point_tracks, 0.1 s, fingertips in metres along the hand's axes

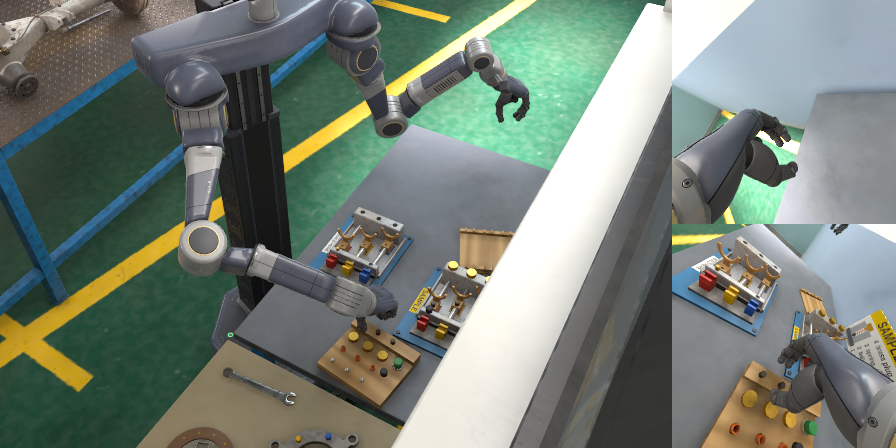R 83 221 1592, 1 70 71, 63 -56 54, 41, tips 15 18 124, 24 75 125, 6 75 125, -10 40 66, -22 39 60. L 477 -295 1881, 1 70 71, -96 21 -18, 32, tips 15 -23 124, 23 -70 125, 6 -70 125, -10 -40 66, -22 -39 59. Base. Camera 1358, -2 -70 -71
0: (372.0, 285.3, 1.507)
1: (362.6, 326.6, 1.576)
2: (378.6, 310.0, 1.609)
3 thumb: (0.015, 0.018, 0.124)
4 index: (0.024, 0.075, 0.125)
5 middle: (0.006, 0.075, 0.125)
6 ring: (-0.010, 0.040, 0.066)
7 little: (-0.022, 0.039, 0.060)
10: (516.1, 78.3, 1.796)
11: (499.8, 117.3, 1.877)
12: (517.2, 113.9, 1.886)
13 thumb: (0.015, -0.023, 0.124)
14 index: (0.023, -0.070, 0.125)
15 middle: (0.006, -0.070, 0.125)
16 ring: (-0.010, -0.040, 0.066)
17 little: (-0.022, -0.039, 0.059)
base: (0.000, 0.000, 0.000)

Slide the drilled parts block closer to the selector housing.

0: (371.9, 287.3, 1.510)
1: (362.5, 328.4, 1.579)
2: (378.5, 311.8, 1.612)
3 thumb: (0.015, 0.019, 0.124)
4 index: (0.024, 0.074, 0.125)
6 ring: (-0.010, 0.040, 0.065)
7 little: (-0.021, 0.039, 0.060)
10: (516.1, 78.3, 1.796)
11: (499.8, 117.3, 1.876)
12: (517.3, 113.8, 1.886)
14 index: (0.023, -0.071, 0.125)
15 middle: (0.006, -0.070, 0.126)
17 little: (-0.021, -0.039, 0.059)
